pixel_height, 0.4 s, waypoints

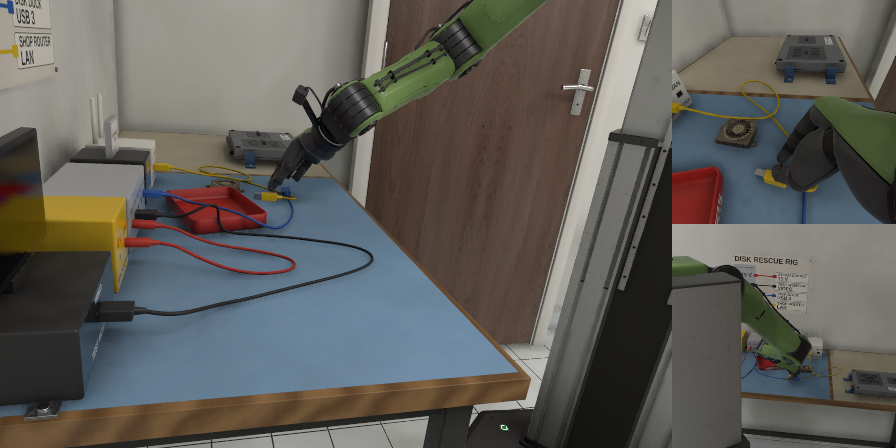R -93 238 887, -55 83 -9, -10 4 99, 0, tips 16 38 123, 16 56 124, 6 44 74, -10 40 65. Base. Camera 268, 3 33 95, 100 -10 0

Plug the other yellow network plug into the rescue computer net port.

R273186022499503500502t499496501i499504501m500500500r500500501 B500500499
